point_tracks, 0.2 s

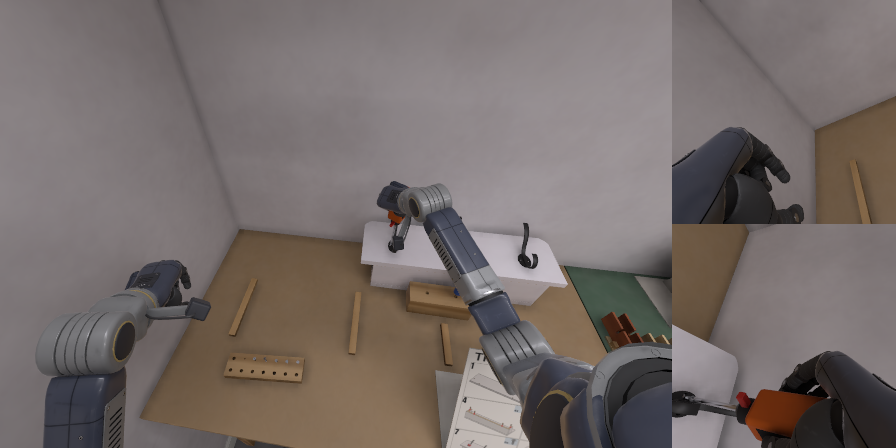R 174 -39 812, 40 18 90, -80 -42 44, 36, tips 15 20 124, 20 71 125, 4 71 126, -13 69 122, -27 67 109. L -293 137 556, -5 50 86, 20 85 -48, 13, tips 15 -27 124, 15 -67 126, 6 -43 74, -10 -41 66, -22 -39 60. Base. Camera 1708, 0 -70 -71
0: (386.1, 198.3, 0.704)
1: (405.2, 213.1, 0.800)
2: (387.7, 205.4, 0.824)
3: (0.015, 0.020, 0.124)
4: (0.020, 0.071, 0.125)
5: (0.004, 0.071, 0.126)
6: (-0.013, 0.069, 0.122)
7: (-0.027, 0.067, 0.109)
10: (154.1, 271.6, 0.452)
11: (184.1, 301.8, 0.548)
12: (185.1, 285.0, 0.564)
13: (0.015, -0.027, 0.124)
14: (0.015, -0.067, 0.126)
15: (0.006, -0.043, 0.074)
16: (-0.010, -0.041, 0.066)
17: (-0.022, -0.039, 0.060)
base: (0.000, 0.000, 0.000)

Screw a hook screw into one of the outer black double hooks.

0: (385.7, 198.9, 0.705)
1: (402.4, 212.6, 0.804)
2: (389.6, 206.9, 0.822)
3: (0.015, 0.059, 0.110)
4: (0.020, 0.049, 0.118)
5: (0.004, 0.060, 0.122)
6: (-0.012, 0.064, 0.120)
7: (-0.027, 0.066, 0.109)
10: (153.9, 271.6, 0.452)
11: (184.0, 301.8, 0.548)
12: (185.0, 285.1, 0.564)
13: (0.015, -0.026, 0.124)
14: (0.015, -0.066, 0.125)
15: (0.006, -0.044, 0.074)
17: (-0.021, -0.039, 0.060)
